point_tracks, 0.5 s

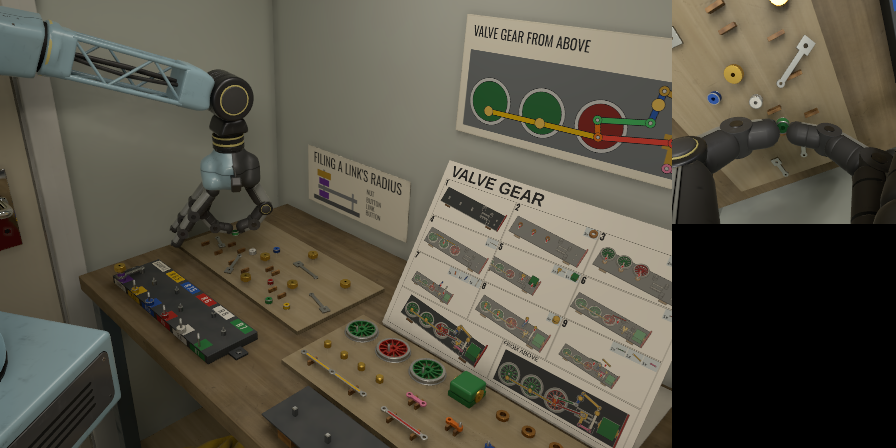R -206 13 1224, -2 90 45, -98 9 -20, 5, tips 0 -16 158, 30 113 167, 0 12 160, -30 115 165. Base. Camera 612, 1 -90 -44
0: (229.7, 174.4, 1.170)
1: (239.7, 229.0, 1.226)
2: (227.0, 230.1, 1.221)
3: (0.000, -0.016, 0.158)
4: (0.030, 0.113, 0.167)
5: (0.000, 0.012, 0.160)
6: (-0.030, 0.115, 0.165)
base: (0.000, 0.000, 0.000)

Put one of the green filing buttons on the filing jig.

0: (213.2, 197.2, 1.037)
1: (223.7, 257.8, 1.091)
2: (212.5, 258.9, 1.087)
3: (0.000, -0.015, 0.157)
4: (0.030, 0.105, 0.171)
5: (0.000, 0.009, 0.159)
6: (-0.030, 0.114, 0.166)
